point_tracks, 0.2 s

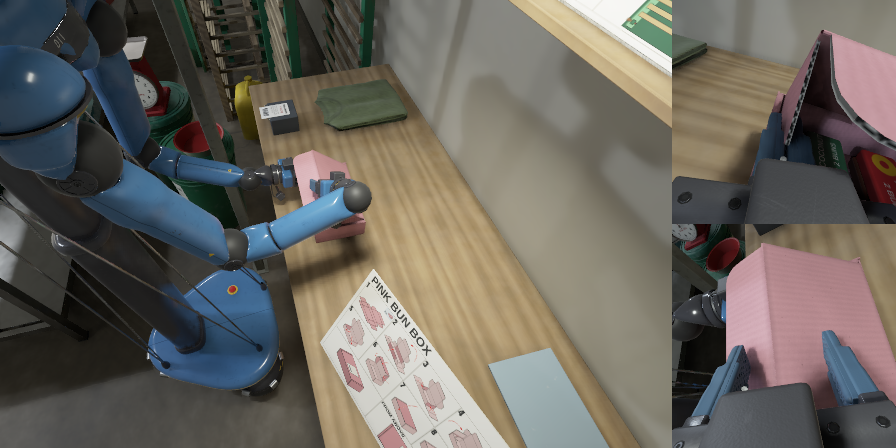R -31 -118 1057, -35 -24 91, 94 -6 35, 71. L -65 -188 1207, 95 -20 26, 32 74 -59, 7. Base. Camera 970, -1 -59 -81
0: (339.4, 189.4, 0.948)
1: (309.8, 183.4, 1.041)
2: (339.0, 182.7, 1.073)
10: (280.5, 172.8, 1.176)
11: (316.8, 169.5, 1.199)
12: (314.6, 164.4, 1.214)
base: (0.000, 0.000, 0.000)

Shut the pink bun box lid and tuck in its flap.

0: (335.5, 191.3, 0.953)
1: (312.0, 187.2, 1.057)
2: (338.0, 183.7, 1.075)
10: (280.6, 172.5, 1.175)
11: (316.6, 168.5, 1.201)
12: (314.9, 164.7, 1.213)
